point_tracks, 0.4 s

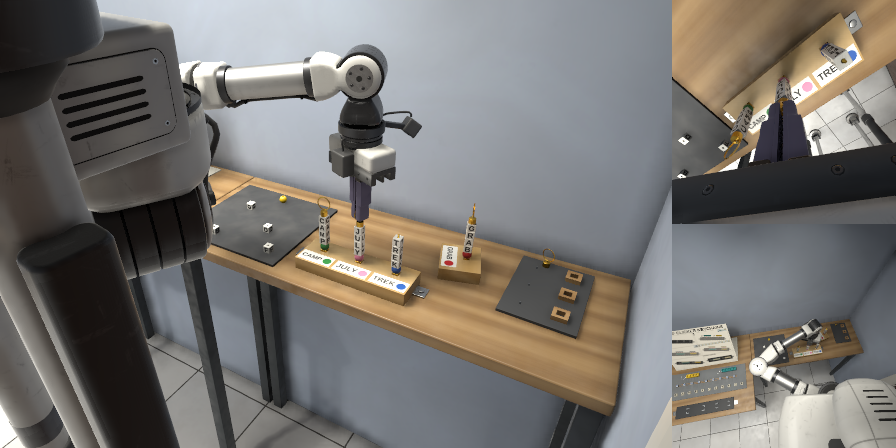R 39 -21 801, 1 86 52, 57 42 -71, 2. Base. Camera 1323, -1 -85 -52
0: (360.3, 140.9, 0.739)
1: (355.1, 207.6, 0.809)
2: (363.1, 212.9, 0.793)
base: (0.000, 0.000, 0.000)

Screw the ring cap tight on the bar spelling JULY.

0: (360.6, 140.1, 0.739)
1: (358.5, 206.6, 0.809)
2: (359.9, 212.6, 0.792)
